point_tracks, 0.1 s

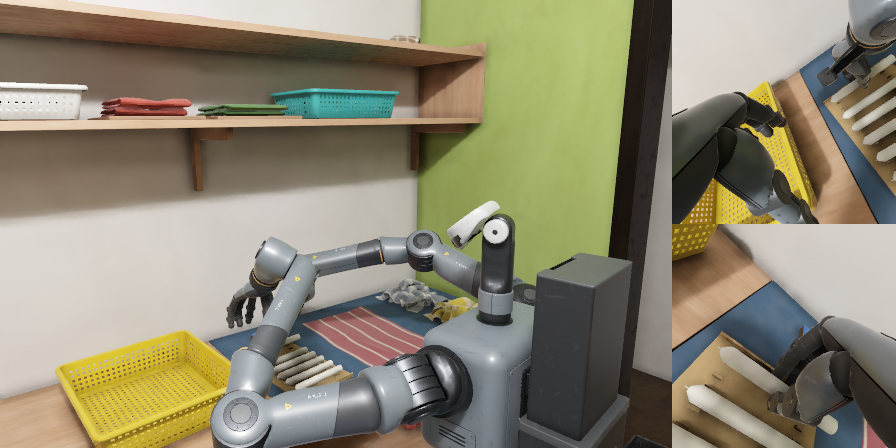R -173 343 1392, 2 98 21, -67 -14 73, 13, tips 17 32 124, 25 61 125, 6 62 125, -14 61 120. L -184 242 1131, 2 98 20, 69 14 -72, 96, tips 17 13 122, 29 -106 123, 6 -107 125, -18 -107 121. Base. Camera 663, -2 -98 -20
0: (273.4, 302.3, 1.367)
1: (278.5, 343.4, 1.379)
2: (271.9, 339.7, 1.404)
3: (0.017, 0.032, 0.124)
4: (0.025, 0.061, 0.125)
5: (0.006, 0.062, 0.125)
6: (-0.014, 0.061, 0.120)
10: (254.2, 277.3, 1.107)
11: (271.3, 333.5, 1.089)
12: (243.2, 319.2, 1.172)
13: (0.017, 0.013, 0.122)
14: (0.029, -0.106, 0.123)
15: (0.006, -0.107, 0.125)
16: (-0.018, -0.107, 0.121)
base: (0.000, 0.000, 0.000)

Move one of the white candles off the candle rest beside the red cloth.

0: (273.2, 301.5, 1.366)
1: (277.1, 341.8, 1.384)
2: (273.0, 339.5, 1.399)
3: (0.018, 0.044, 0.121)
4: (0.024, 0.053, 0.123)
5: (0.006, 0.056, 0.123)
6: (-0.014, 0.061, 0.121)
10: (254.3, 277.2, 1.107)
11: (271.4, 333.5, 1.089)
12: (243.2, 319.2, 1.172)
